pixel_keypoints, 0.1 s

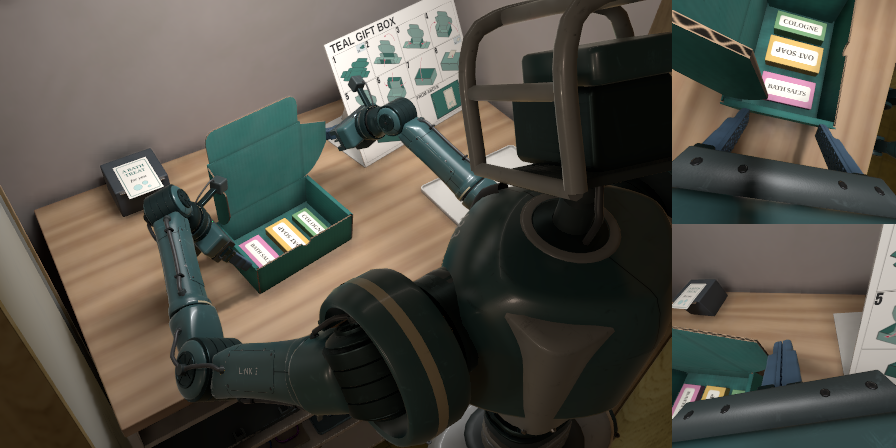R -18 -196 1358, -65 5 76, 60 -58 55, 0. L -205 48 1211, 35 36 86, 64 58 -50, 90. Base. Camera 1000, 0 -69 -73

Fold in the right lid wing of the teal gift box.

R526367481488380487496372488 L362508512411567508381517510
